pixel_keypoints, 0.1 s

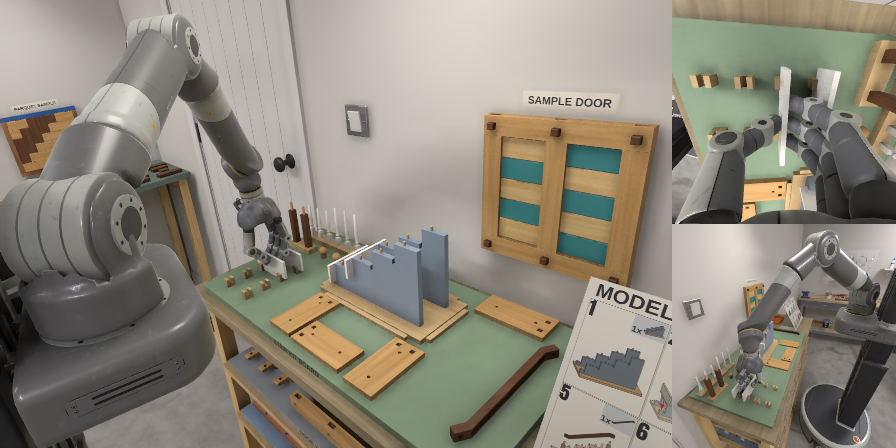R -184 87 1253, 18 87 46, 74 -43 52, 1, tips 0 -13 175, 30 11 178, 0 11 178, -30 11 178. Base. Camera 647, -11 -91 -41

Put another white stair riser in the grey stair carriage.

R422488500431546501435543498t500528485i500485494m500486494r500486494 B500500500
